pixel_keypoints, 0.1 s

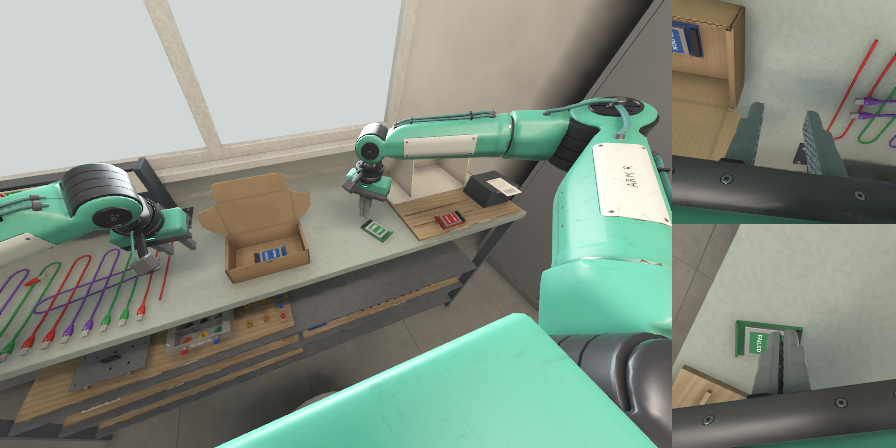R 83 -35 655, -1 71 71, -89 -32 31, 1. L -350 51 504, -11 43 89, -95 22 -22, 35. Base. Head -20 45. Camera 1355, 0 -70 -71

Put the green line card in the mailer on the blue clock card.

R538429522542486507523475531 L310498500 B500500500
